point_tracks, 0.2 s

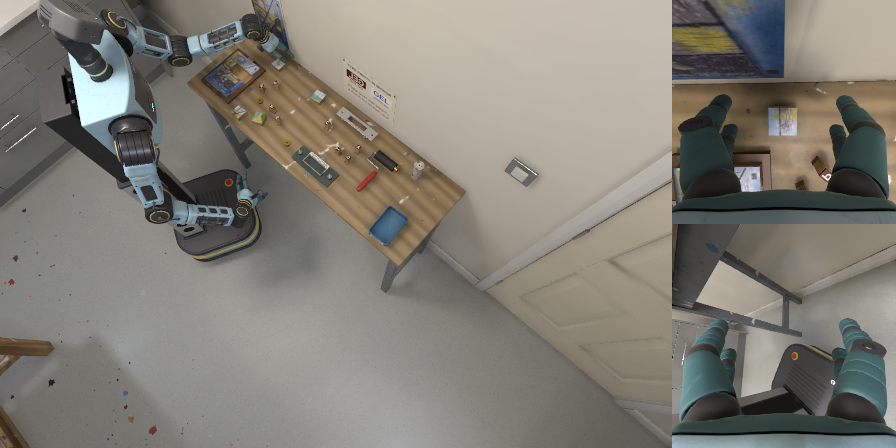R -361 -165 1800, 7 -63 78, 59 66 47, 112, tips 19 -66 131, 19 66 131, -19 66 131, -19 -66 131. L -240 -730 1757, 33 1 94, 71 65 -26, 109, tips 19 63 131, 19 -63 131, -19 -63 131, -19 63 131. Base. Camera 2324, -5 -32 -95
0: (244.8, 201.2, 1.707)
1: (240.9, 174.0, 1.769)
2: (261.8, 195.3, 1.831)
3: (0.019, -0.066, 0.131)
4: (0.019, 0.066, 0.131)
5: (-0.019, 0.066, 0.131)
6: (-0.019, -0.066, 0.131)
10: (264.0, 37.4, 1.644)
11: (288.4, 58.2, 1.740)
12: (267.8, 41.5, 1.774)
13: (0.019, 0.063, 0.131)
14: (0.019, -0.063, 0.131)
15: (-0.019, -0.063, 0.131)
16: (-0.019, 0.063, 0.131)
base: (0.000, 0.000, 0.000)

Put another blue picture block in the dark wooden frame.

0: (244.8, 201.1, 1.707)
1: (241.0, 174.0, 1.769)
2: (261.8, 195.3, 1.831)
10: (264.6, 40.5, 1.661)
11: (287.2, 59.5, 1.760)
12: (269.9, 45.6, 1.788)
13: (0.019, 0.052, 0.131)
14: (0.019, -0.051, 0.131)
15: (-0.019, -0.050, 0.132)
16: (-0.019, 0.052, 0.131)
